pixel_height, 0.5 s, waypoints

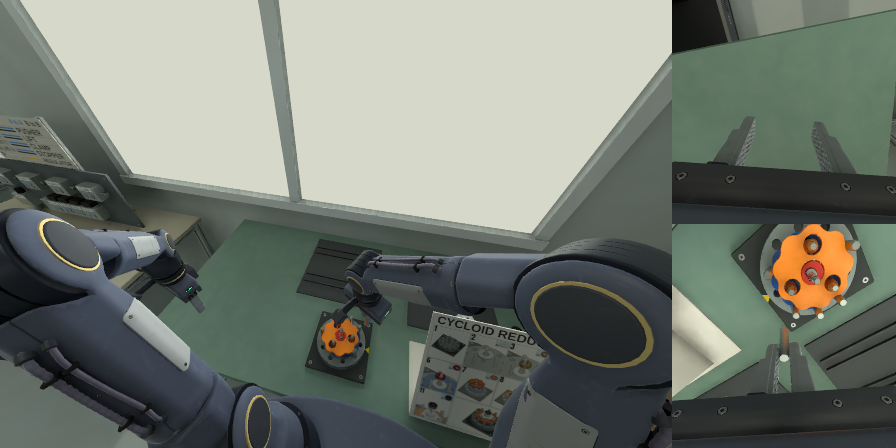R 87 589 303, 11 99 10, -71 0 70, 11. L -405 581 337, 0 100 0, -87 0 49, 60. Base. Camera 762, 0 65 76, 100 0 0

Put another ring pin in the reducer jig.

R344341159500500500489 L192301181 B500500500
